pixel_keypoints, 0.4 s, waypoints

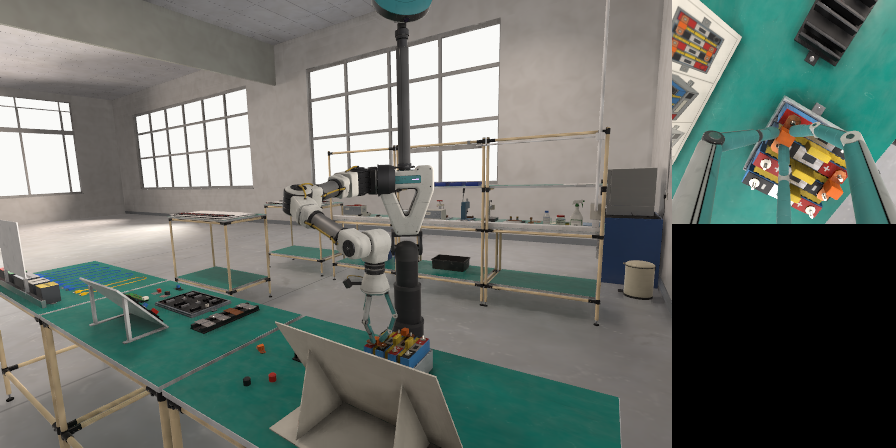R 120 342 1099, 3 99 14, 59 -13 80, 17, tips 0 -14 199, 14 7 199, -13 7 199. Base. Camera 622, -4 -99 -14

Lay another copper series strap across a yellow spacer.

R538613501536673506541669495t500504499i493497498m507497498 B500500500
